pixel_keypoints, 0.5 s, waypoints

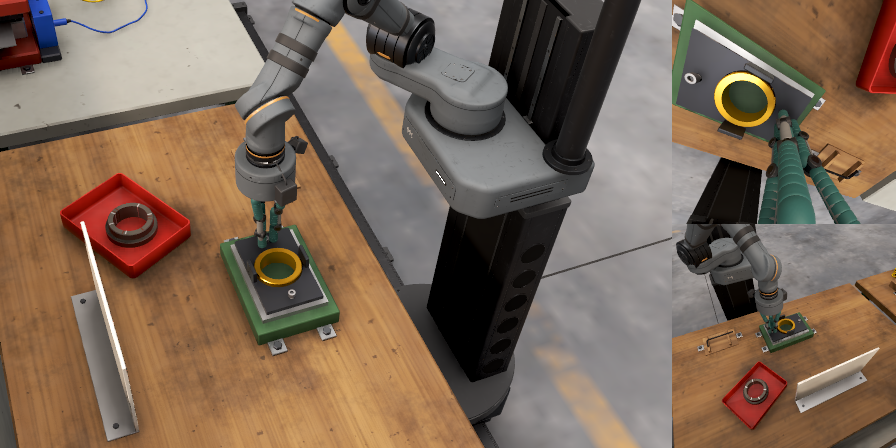R -126 21 1534, -6 68 73, -99 4 -12, 12. Base. Camera 1209, 6 -68 -73

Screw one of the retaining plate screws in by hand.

R429446500432524494426509506 B500500500
